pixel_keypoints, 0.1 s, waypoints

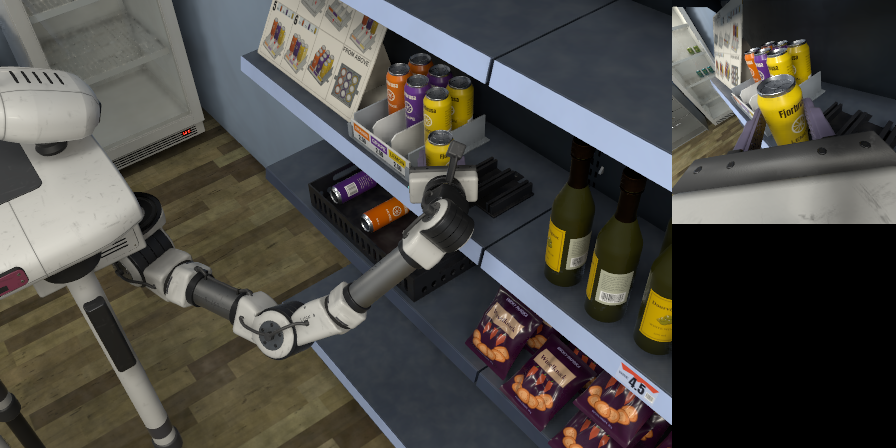R 186 -119 1283, 8 -54 84, 99 -3 -11, 52. Base. Camera 1259, -11 -73 -68

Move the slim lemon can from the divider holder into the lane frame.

R580425487575373487610378481 B501500500
